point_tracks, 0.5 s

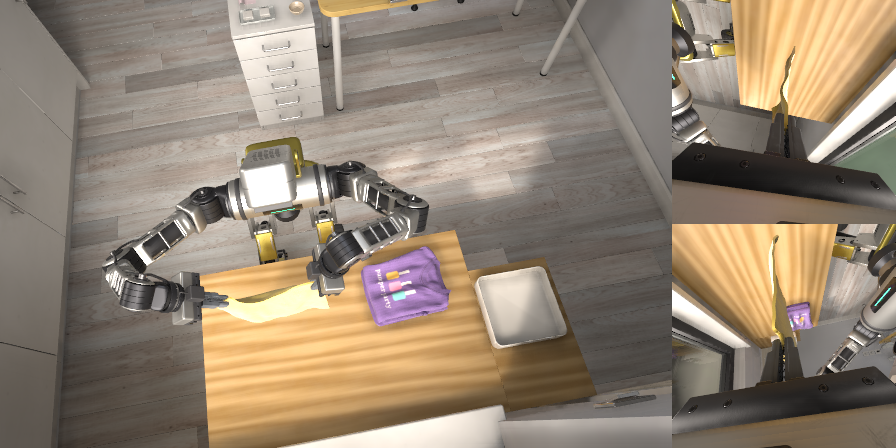R -274 186 1106, 67 19 72, -18 -90 40, 4. L -50 144 1112, -33 44 84, 18 90 -40, 3. Base. Camera 1459, -4 -40 -91
0: (175.8, 296.6, 1.020)
1: (221.8, 305.2, 1.101)
2: (221.0, 295.5, 1.111)
10: (330.2, 264.7, 1.011)
11: (315.2, 287.1, 1.107)
12: (313.7, 278.2, 1.116)
base: (0.000, 0.000, 0.000)

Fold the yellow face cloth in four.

0: (176.2, 296.3, 1.020)
1: (222.1, 304.2, 1.102)
2: (221.5, 296.2, 1.110)
10: (330.9, 264.7, 1.011)
11: (315.7, 286.5, 1.108)
12: (314.4, 278.6, 1.116)
base: (0.000, 0.000, 0.002)
